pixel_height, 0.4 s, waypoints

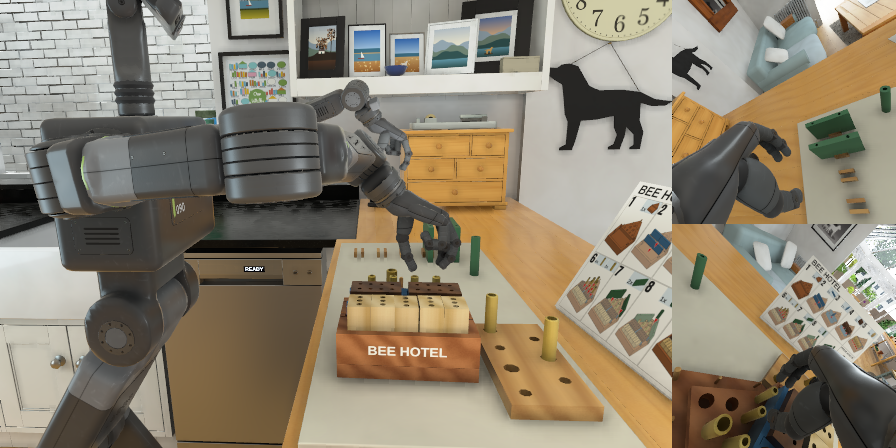R 153 251 764, 9 100 -2, 99 -9 11, 36, tips 15 21 125, 24 72 126, 6 73 125, -10 40 66, -21 39 60. L 159 139 1295, 1 100 0, -96 0 -27, 44, tips 15 -17 125, 24 -76 126, 6 -76 125, -10 -40 67, -21 -39 60. Base. Camera 404, -1 23 97, 100 2 0

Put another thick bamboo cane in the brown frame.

R520281148502515509501t500499500i500500500m500500500r501500500l500500500 L392165265500500500499t500500500i499499500m500500500r500500500l499500500 B500500500
